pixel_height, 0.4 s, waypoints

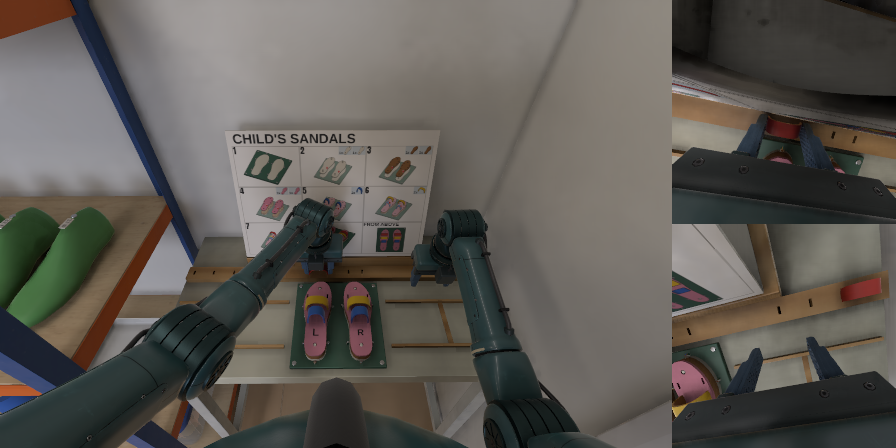R 212 573 428, -1 98 20, 100 1 1, 62. L -42 595 480, 0 98 21, 100 0 0, 45. Base. Head 0 43. Camera 625, 0 68 73, 100 0 0

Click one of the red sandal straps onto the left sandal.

R448271058500500500500 L317261062500500500495 B500500500 E500500
